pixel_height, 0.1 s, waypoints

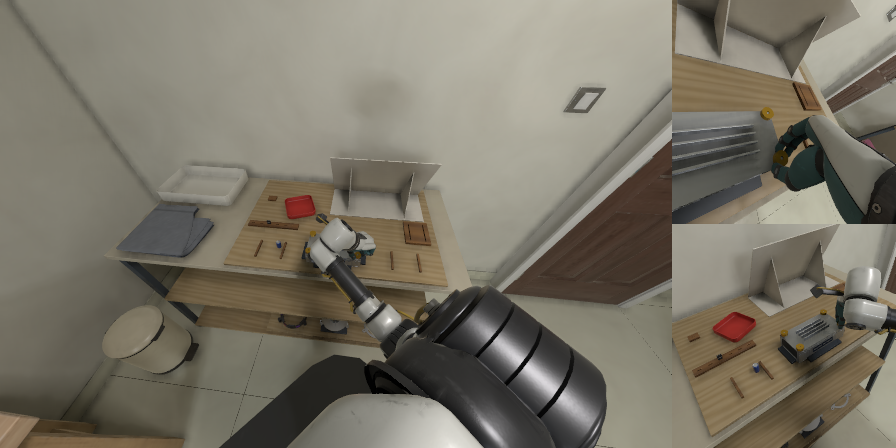R 77 641 473, 0 100 0, 77 0 64, 16, tips 17 32 124, 24 63 125, 6 63 125, -10 40 62, -21 40 55. Base. Head -39 45. Camera 719, 0 72 70, 100 0 0

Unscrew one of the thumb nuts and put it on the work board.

R356253077500478500484t500521492i498490497m500490496r500500497l501500500 B500500501 E502500
